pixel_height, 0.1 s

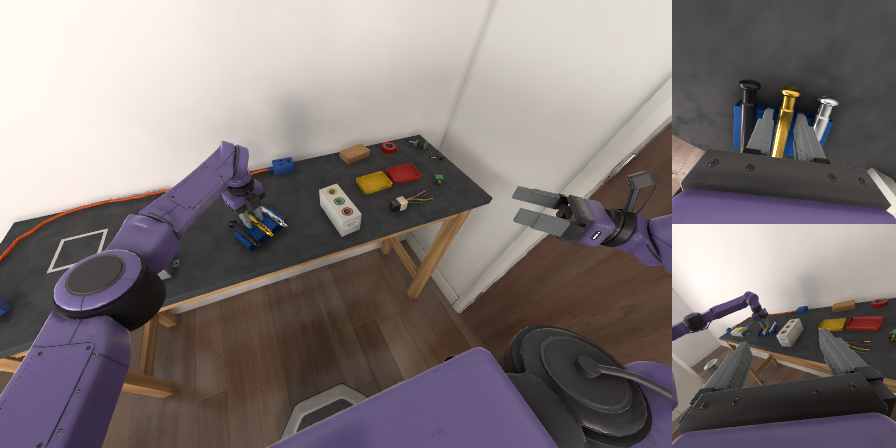R 379 347 345, -87 7 49, 49 21 84, 94. L -247 538 474, -3 100 2, 64 0 77, 31. Camera 576, 0 76 65, 100 0 0

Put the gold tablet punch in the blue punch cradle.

R522203229 L251216048501500500504
